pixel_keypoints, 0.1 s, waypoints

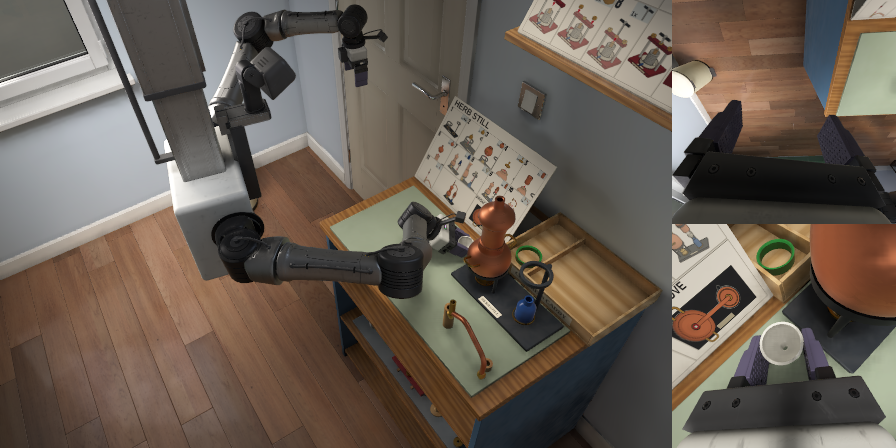R 365 60 1561, 85 43 32, -12 73 -67, 42. L 62 -472 1703, 8 68 73, 30 68 -67, 94. Base. Camera 2115, -8 -68 -73

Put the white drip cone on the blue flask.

R582488457611504467614525470 L517222500 B500500500
